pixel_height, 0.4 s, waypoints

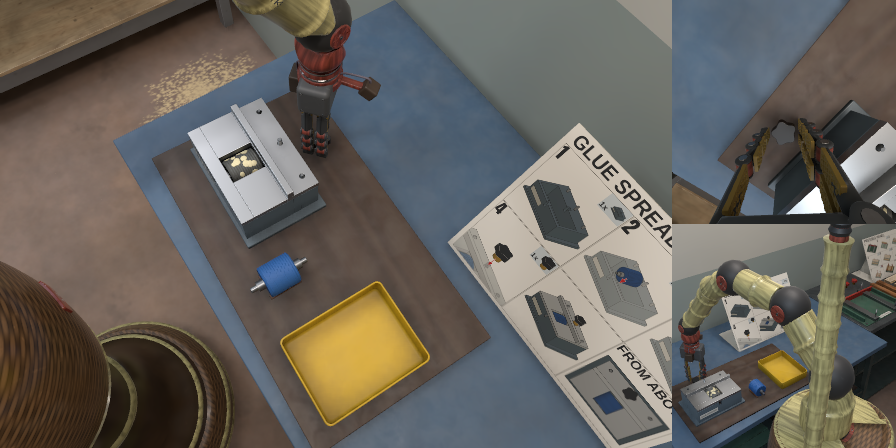R -1 779 497, 0 100 0, -26 0 -97, 46. Camera 832, 3 92 38, 100 -4 0

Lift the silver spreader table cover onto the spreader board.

R319132054500500500509
